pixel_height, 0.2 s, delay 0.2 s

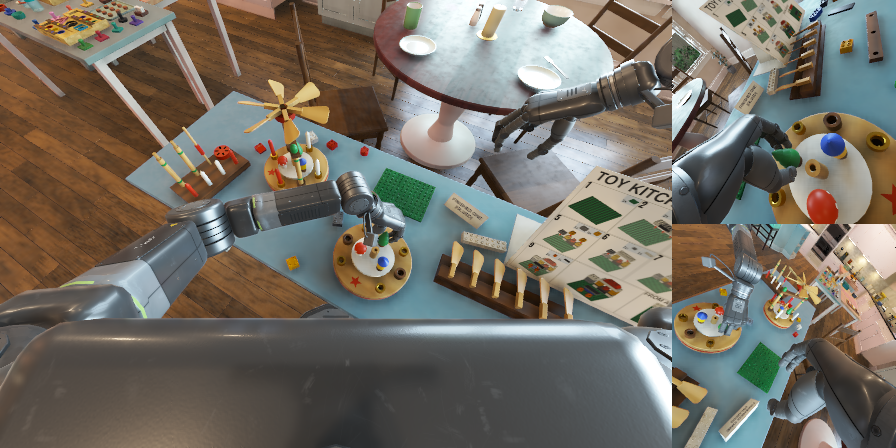R 378 373 375, 0 100 0, -91 0 42, 51, tips 15 14 124, 24 79 125, 6 80 125, -10 40 66, -21 39 60. L 134 618 281, -4 100 -7, -99 -5 -14, 24, tips 14 -27 124, 24 -66 125, 6 -65 124, -10 -43 57, -22 -41 52. Base. Head 0 62. Camera 705, 0 88 47, 100 0 0

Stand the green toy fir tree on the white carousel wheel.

R515148332500500500501t500500500i500500500r500500499l500500500 L380239074499500501485t503481495i499510497m500507498r500500500l501500501 B500500500
